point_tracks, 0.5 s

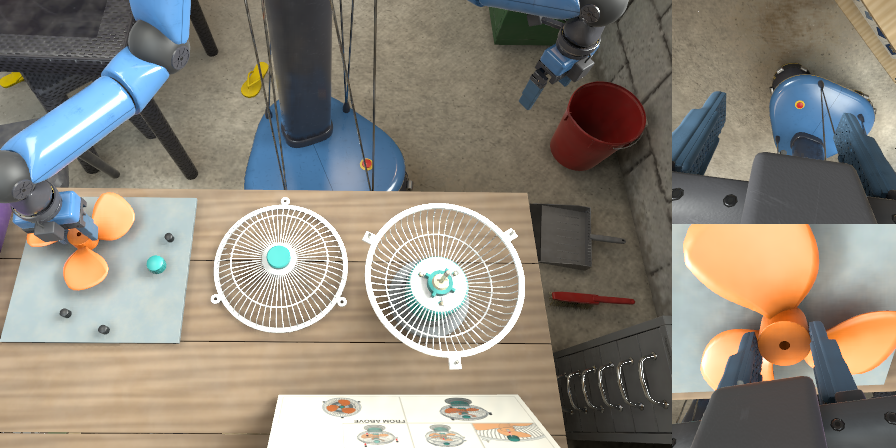R -478 17 916, -2 38 93, -99 12 -7, 43. L 426 -273 1005, -1 38 92, -82 52 -23, 94. Base. Camera 918, 2 -38 -92
0: (42.5, 205.5, 0.805)
1: (94.2, 230.2, 0.918)
2: (59.5, 234.2, 0.914)
10: (571.7, 46.4, 0.894)
11: (524.0, 101.6, 0.992)
12: (564.8, 75.9, 1.018)
base: (0.000, 0.000, 0.000)

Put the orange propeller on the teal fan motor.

0: (36.2, 200.7, 0.788)
1: (87.0, 226.8, 0.900)
2: (57.0, 230.3, 0.897)
10: (571.8, 46.4, 0.894)
11: (524.1, 101.5, 0.992)
12: (564.9, 75.8, 1.018)
